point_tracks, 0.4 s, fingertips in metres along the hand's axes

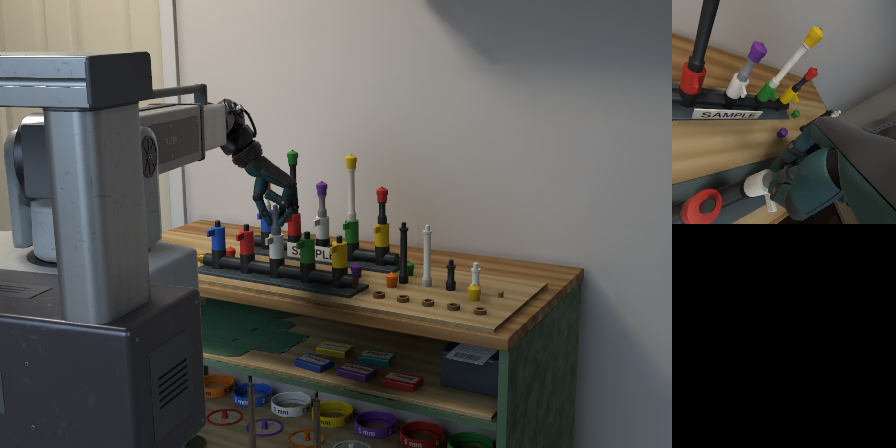R -123 -9 1828, -3 99 16, 98 0 19, 7, tips 15 34 122, 24 56 121, 6 57 122, -8 28 65, -17 31 56. Base. Camera 1384, -1 -97 -23
0: (276.1, 160.1, 1.809)
1: (268.3, 218.5, 1.826)
2: (281.5, 218.5, 1.831)
3 thumb: (0.015, 0.034, 0.122)
4 index: (0.024, 0.056, 0.121)
5 middle: (0.006, 0.057, 0.122)
6 ring: (-0.008, 0.028, 0.065)
7 little: (-0.017, 0.031, 0.056)
base: (0.000, 0.000, 0.000)

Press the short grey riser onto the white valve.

0: (275.9, 154.2, 1.806)
1: (265.0, 212.7, 1.821)
2: (284.3, 212.8, 1.829)
3 thumb: (0.015, 0.027, 0.122)
4 index: (0.024, 0.065, 0.123)
5 middle: (0.006, 0.066, 0.122)
6 ring: (-0.008, 0.029, 0.068)
7 little: (-0.017, 0.031, 0.058)
